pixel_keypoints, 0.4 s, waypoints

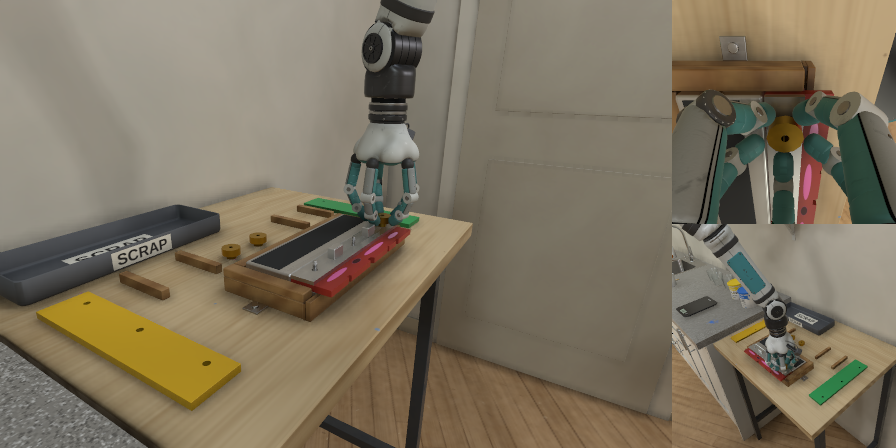R 77 -17 659, -2 95 32, 10 32 -94, 34, tips 0 -25 146, 24 -8 146, 15 20 146, -15 20 146, -24 -8 146. Base. Camera 258, 3 -95 -32

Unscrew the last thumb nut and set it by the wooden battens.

R550375499555479493534489507t500499501i501500501m500502501r500501501l499500500 B500500500
